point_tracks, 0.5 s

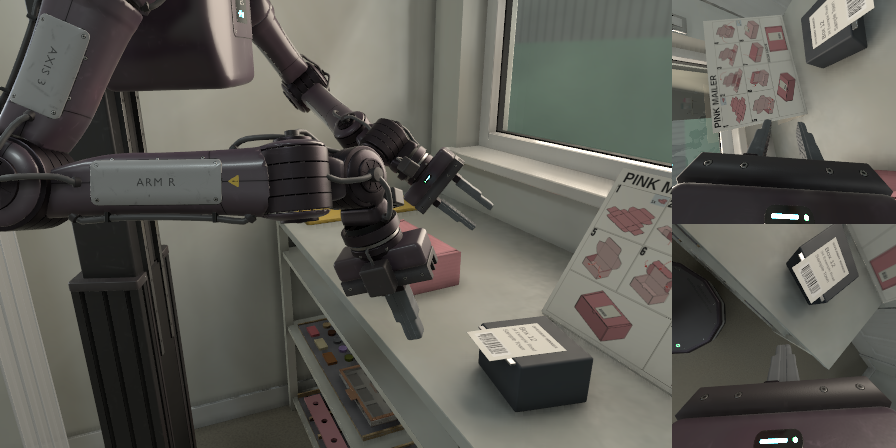R 97 130 626, 39 87 30, 87 -24 -44, 0. L 249 -18 875, 79 61 -8, -55 75 35, 35. Base. Camera 477, -3 -95 -32
0: (376.9, 244.5, 0.590)
1: (404.6, 327.6, 0.630)
2: (419.4, 325.2, 0.622)
10: (421.9, 171.1, 0.884)
11: (466.4, 224.4, 0.885)
12: (487.0, 200.3, 0.865)
base: (0.000, 0.000, 0.000)

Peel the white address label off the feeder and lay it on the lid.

0: (376.6, 279.4, 0.605)
1: (403.8, 358.2, 0.645)
2: (418.3, 356.3, 0.637)
10: (421.2, 195.2, 0.899)
11: (464.8, 247.6, 0.900)
12: (485.3, 224.3, 0.880)
